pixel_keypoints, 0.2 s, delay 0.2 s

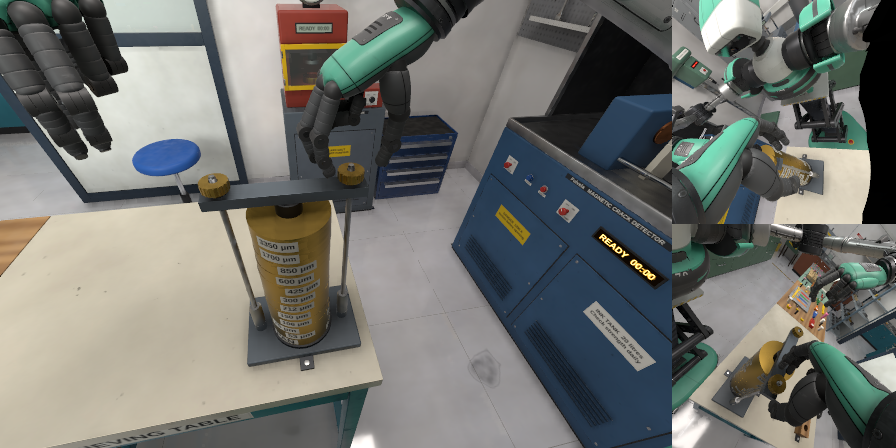R 22 -73 312, -2 73 68, -98 14 -17, 49, tips 14 15 124, 24 79 125, 6 79 125, -10 40 66, -21 39 60. L -224 -84 239, -1 73 68, -71 -49 51, 48, tips 15 -15 124, 23 -79 125, 6 -78 125, -10 -40 66, -21 -39 59. Base. Camera 1311, 2 -73 -68

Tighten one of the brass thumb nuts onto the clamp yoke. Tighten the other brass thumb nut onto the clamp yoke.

R576133411584349437518357432t500500500i499500500m500500500r500500500l500500500 L123096499231334504251373494t500500500i500500500m500499500l500500500 B500500500
